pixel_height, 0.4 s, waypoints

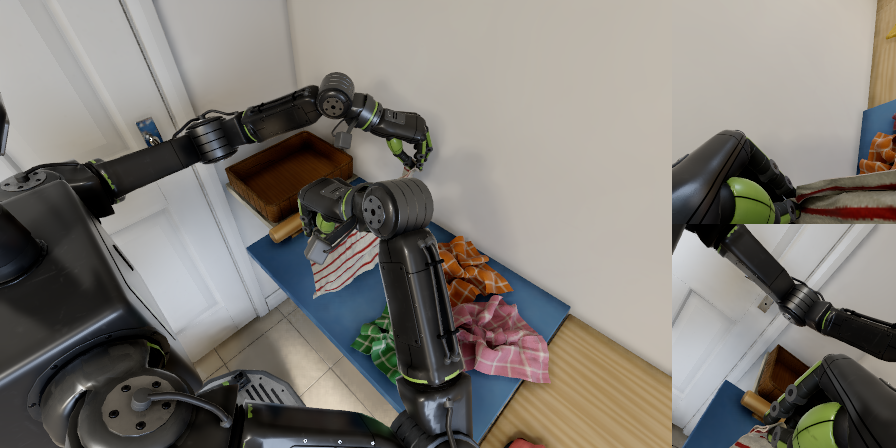R -57 420 396, -21 95 24, -62 -32 72, 0, tips 14 38 125, 25 48 125, 3 48 126, -13 47 122, -28 49 109. L 152 425 579, 36 93 9, -92 34 20, 0, tips 14 -39 125, 19 -52 126, 3 -49 126, -12 -47 121, -27 -49 109. Base. Camera 669, -3 72 69, 100 4 0

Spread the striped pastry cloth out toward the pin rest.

R326229274507504506500t503523490i494489495m501493496r500500500l500501500 L432160269502501493501t504474489i500514494m501508496r500499500l500500500 B500500500
